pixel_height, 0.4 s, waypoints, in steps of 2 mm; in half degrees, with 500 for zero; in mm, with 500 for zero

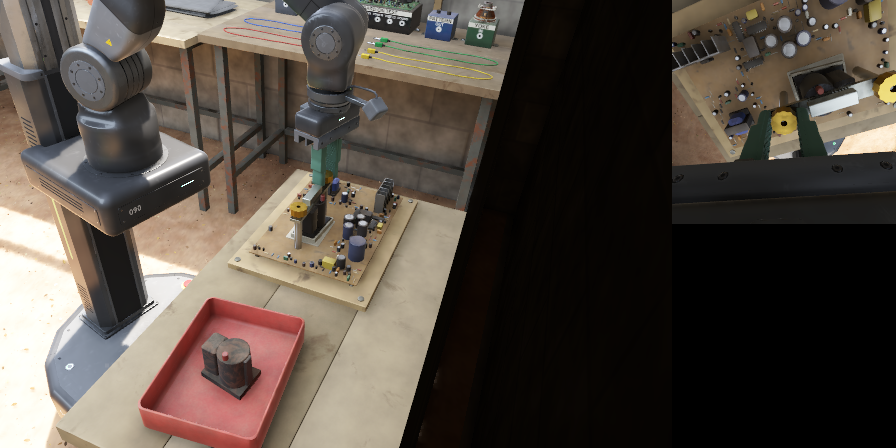R 7 430 720, 0 100 0, -58 0 -81, 25. Camera 1375, 3 59 80, 100 -6 0

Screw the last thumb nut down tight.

R325173473500584500495
